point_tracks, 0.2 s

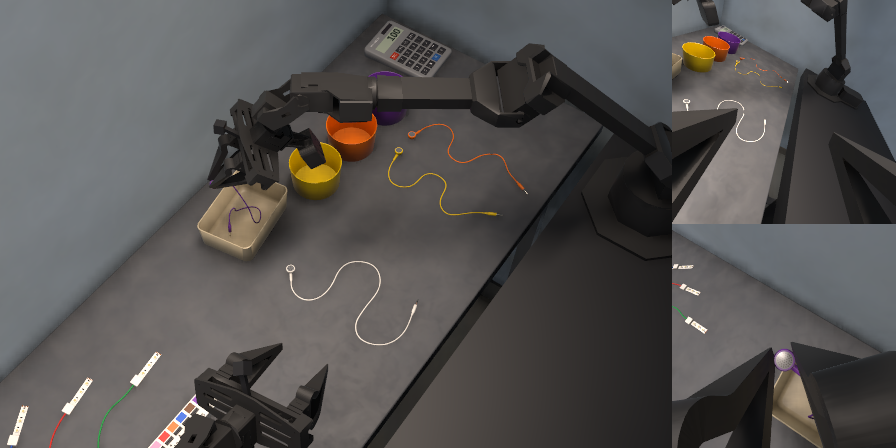R -180 -66 1299, -64 57 52, -24 -79 57, 13. L -45 168 1033, 55 -45 70, 83 30 -46, 66. Camera 1198, -1 -57 -82
0: (263.6, 129.6, 1.237)
1: (217.9, 187.6, 1.290)
2: (214.4, 171.0, 1.309)
10: (234.7, 425.0, 0.949)
11: (327.6, 377.0, 1.013)
12: (269.3, 350.0, 1.053)

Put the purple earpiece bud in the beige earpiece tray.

0: (261.2, 141.4, 1.257)
1: (219.3, 196.5, 1.317)
2: (217.0, 185.0, 1.330)
10: (234.8, 425.1, 0.949)
11: (327.7, 377.1, 1.013)
12: (269.4, 350.0, 1.052)
